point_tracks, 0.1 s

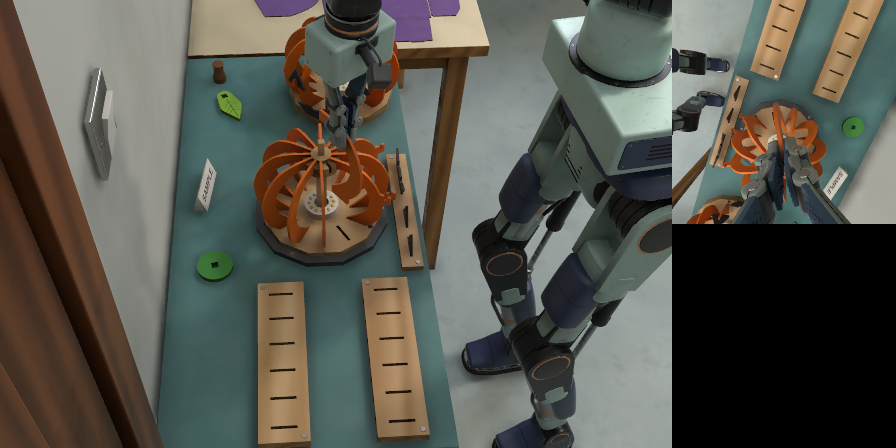R 9 -123 1118, -5 62 78, -78 47 -42, 3. Base. Camera 1848, 1 -65 -76
0: (347.2, 62.4, 1.024)
1: (348.6, 127.7, 1.123)
2: (335.3, 134.9, 1.113)
base: (0.000, 0.000, 0.000)

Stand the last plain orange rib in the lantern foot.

0: (349.9, 77.0, 1.076)
1: (351.3, 138.1, 1.175)
2: (339.5, 143.6, 1.167)
